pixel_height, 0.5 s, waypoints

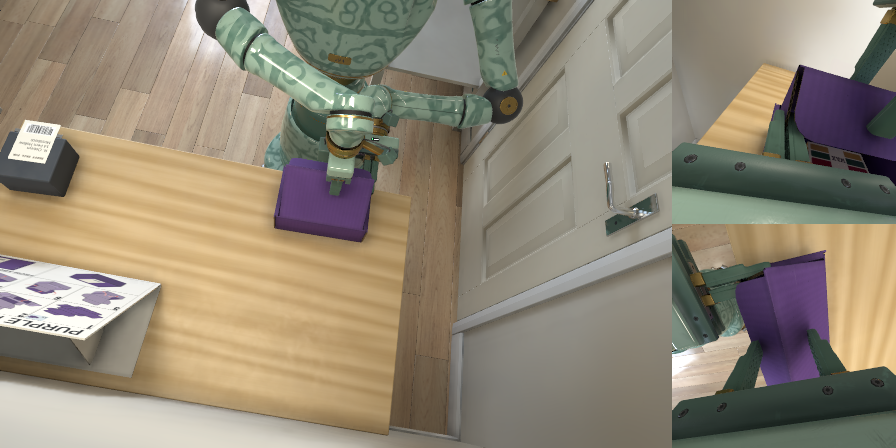R 101 792 435, 1 100 -1, -10 -1 -99, 57. L 178 840 436, -9 20 -97, -100 -3 9, 2. Base. Camera 948, 12 92 38, 99 -13 0

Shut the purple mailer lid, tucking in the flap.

R337166176491500501499 L367188108501500500498
